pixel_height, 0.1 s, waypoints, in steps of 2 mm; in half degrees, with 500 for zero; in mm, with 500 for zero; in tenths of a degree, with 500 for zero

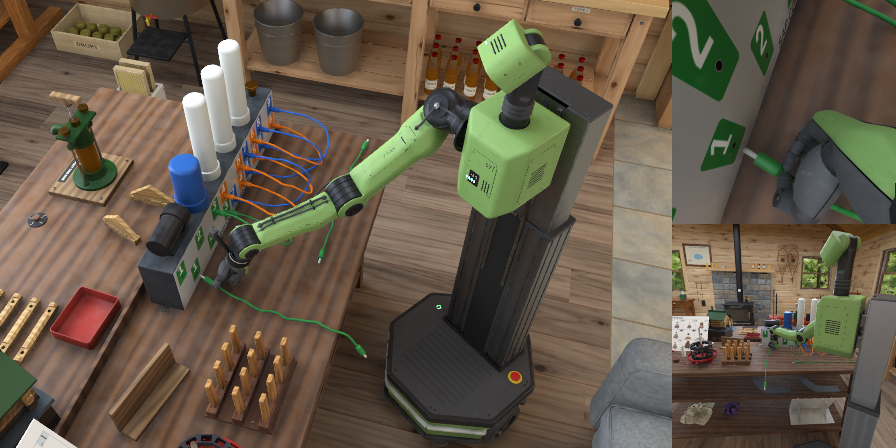R -328 1526 1057, -57 68 -47, 20 67 72, 0, tips 17 38 107, 19 54 108, 7 45 63, -10 43 55. Base. Camera 2345, 0 76 65, 100 0 0

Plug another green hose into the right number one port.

R214285412500500500500t501508496i501493496m500499501r500500500 B500500500
